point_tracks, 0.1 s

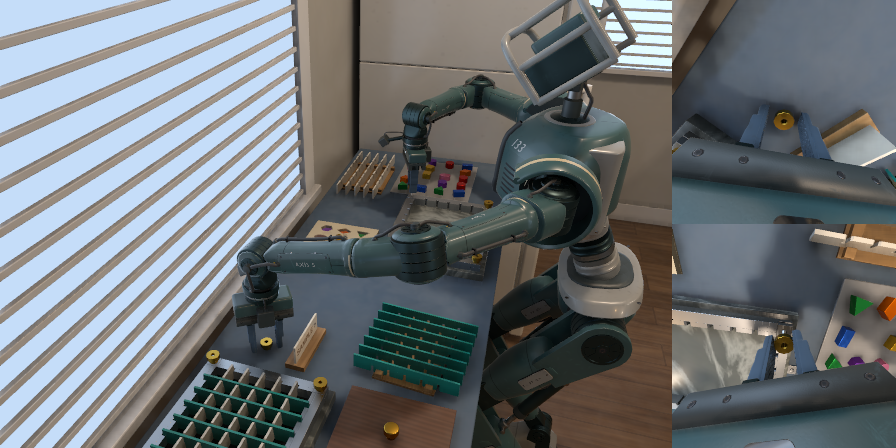R 216 -108 1606, 2 86 51, -5 -51 86, 23. L -140 240 1146, 1 86 51, 96 -15 23, 40. Base. Camera 799, -1 -86 -51
0: (413.6, 145.4, 1.546)
1: (412.5, 188.4, 1.588)
2: (410.1, 181.5, 1.625)
10: (260.9, 294.6, 1.085)
11: (280.1, 339.2, 1.153)
12: (250.7, 344.9, 1.139)
base: (0.000, 0.000, 0.000)

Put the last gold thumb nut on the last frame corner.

0: (413.6, 145.3, 1.546)
1: (412.2, 187.3, 1.593)
2: (410.4, 182.4, 1.620)
10: (260.9, 294.2, 1.084)
11: (273.0, 340.2, 1.149)
12: (257.8, 343.1, 1.142)
